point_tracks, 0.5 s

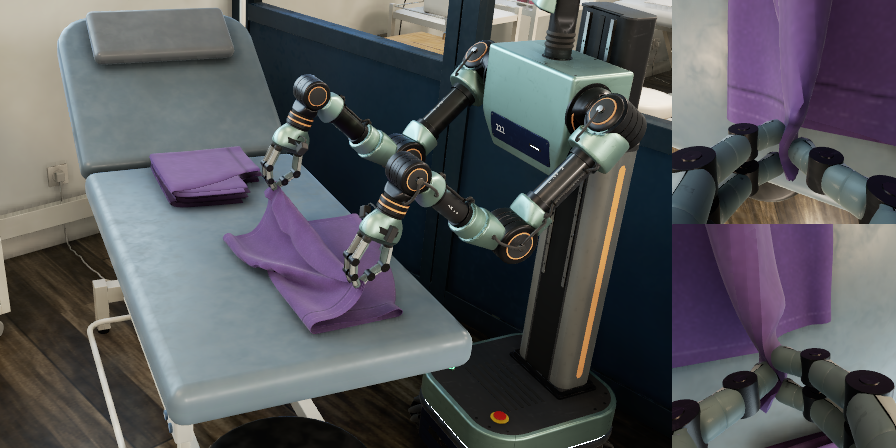R -149 -97 1988, -40 88 25, -82 -22 -53, 0, tips 0 -12 145, 12 0 145, -12 1 145. L 44 108 1668, -41 88 24, 81 23 53, 1, tips 0 11 145, 12 -7 148, -12 -6 147. Base. Camera 913, 5 -90 -43
0: (291.8, 136.1, 1.958)
1: (276.1, 183.1, 1.993)
2: (268.8, 181.1, 1.982)
3: (0.000, -0.012, 0.145)
4: (0.012, 0.000, 0.145)
5: (-0.012, 0.001, 0.145)
10: (382.5, 224.2, 1.639)
11: (361.2, 278.2, 1.674)
12: (353.0, 276.2, 1.663)
13: (0.000, 0.011, 0.145)
14: (0.012, -0.007, 0.148)
15: (-0.012, -0.006, 0.147)
base: (0.000, 0.000, 0.000)

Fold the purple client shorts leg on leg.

0: (322.6, 137.7, 1.996)
1: (300.9, 182.2, 2.023)
2: (294.4, 179.2, 2.011)
3: (0.000, 0.018, 0.126)
4: (0.012, -0.021, 0.133)
5: (-0.012, -0.020, 0.133)
10: (394.1, 228.6, 1.657)
11: (366.8, 280.5, 1.683)
12: (359.4, 277.6, 1.672)
13: (0.000, -0.020, 0.126)
14: (0.012, 0.020, 0.132)
15: (-0.012, 0.020, 0.132)
